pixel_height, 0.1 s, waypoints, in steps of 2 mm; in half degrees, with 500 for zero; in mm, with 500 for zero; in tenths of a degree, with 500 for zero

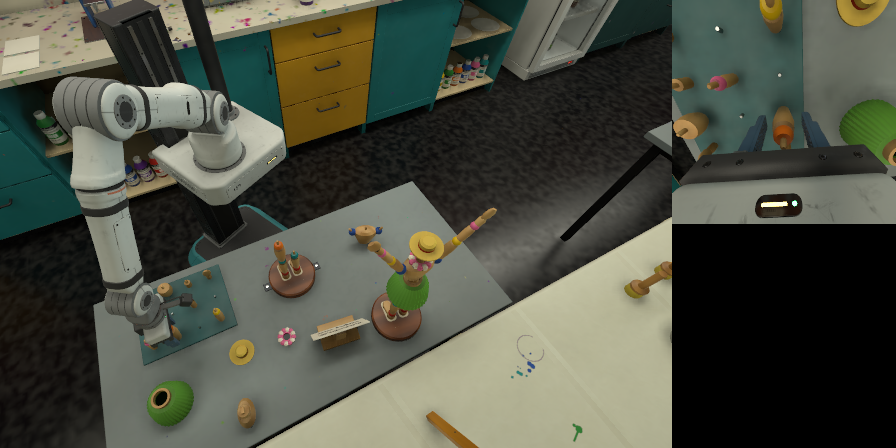R -419 892 276, 1 100 0, 44 -1 -90, 50. Base. Camera 1662, 1 82 57, 100 -1 0

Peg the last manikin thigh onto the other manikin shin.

R171332385500500500460 B499500500
